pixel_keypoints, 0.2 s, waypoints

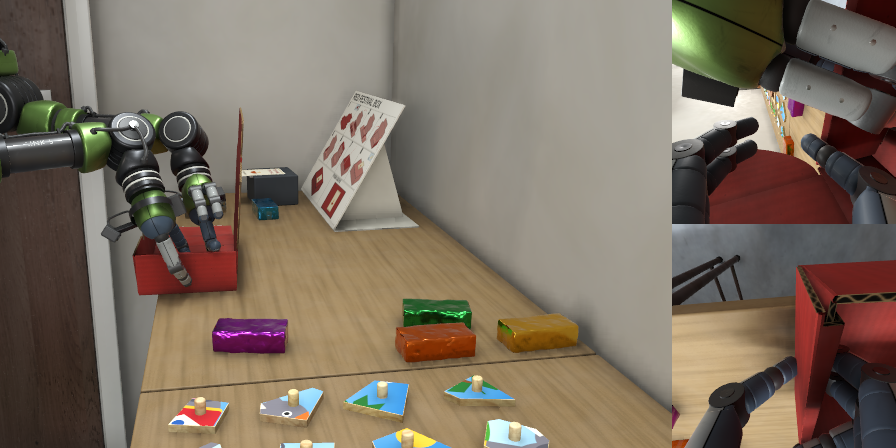R -238 89 1080, 34 89 31, -20 -25 95, 3, tips 0 6 141, 12 27 145, -12 25 146. L -195 11 1079, 34 47 -81, 3 86 51, 39, tips 0 24 144, 12 -32 147, -12 -32 146. Base. Camera 394, 0 -97 -26

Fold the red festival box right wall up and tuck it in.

R318488502350592504350587500t500516489i500485496m500482494 L364475504380565514372486494t500541500i500500499m500500500 B500500500
